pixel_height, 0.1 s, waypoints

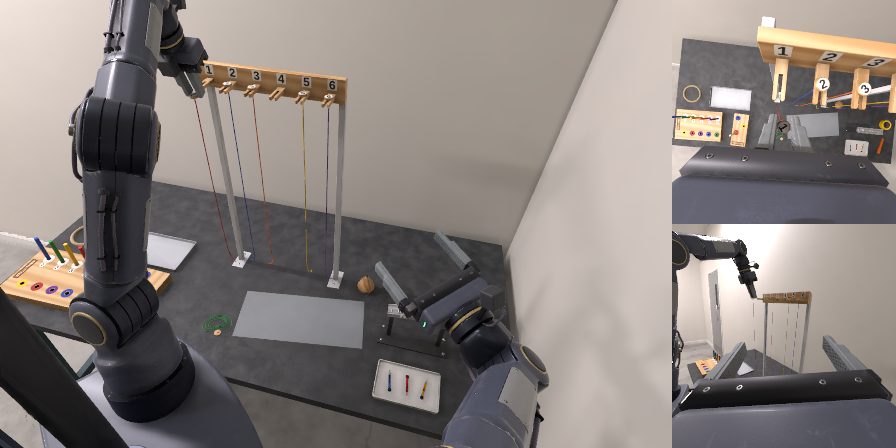R 138 453 457, -50 -17 85, 86 -16 48, 110. L -301 343 842, 10 92 39, 97 -1 -23, 19. Camera 1001, 2 65 76, 100 -3 0

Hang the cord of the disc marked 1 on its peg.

R412254547500500499500 L191081669501500500495
